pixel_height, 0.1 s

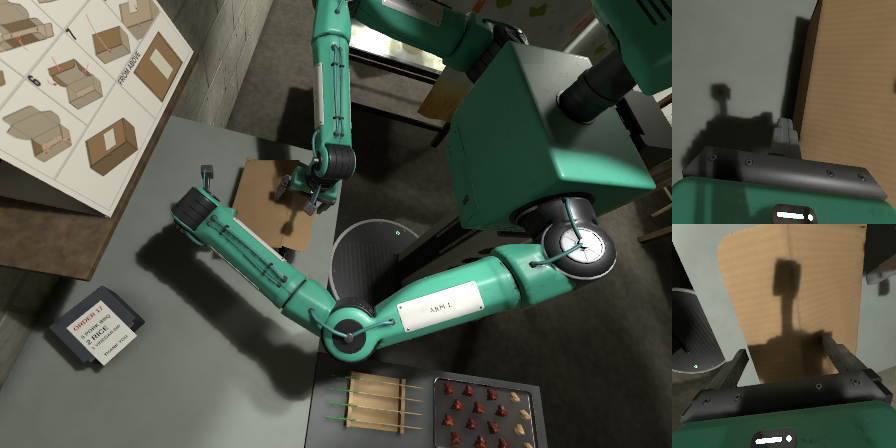R 73 744 406, -24 97 3, -96 -24 12, 110. L -130 792 361, 4 93 37, 99 0 -13, 0. Base. Camera 876, 20 88 42, 97 -23 0

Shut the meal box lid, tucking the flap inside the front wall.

R295201127500500500500 L222216075500500500500 B500500500
